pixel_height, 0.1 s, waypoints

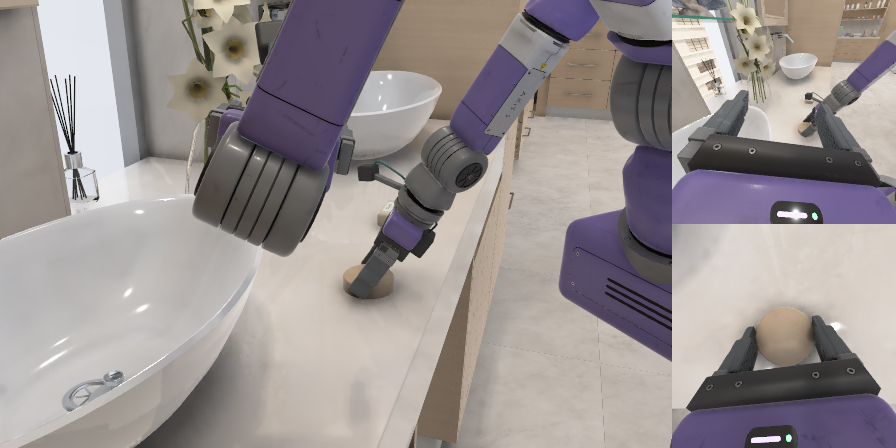R 47 445 870, -50 85 13, 25 0 97, 75. L -48 155 614, 0 7 100, 98 21 -2, 94. Camera 465, 0 38 92, 100 0 0

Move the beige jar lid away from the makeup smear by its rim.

R366274020500500500519
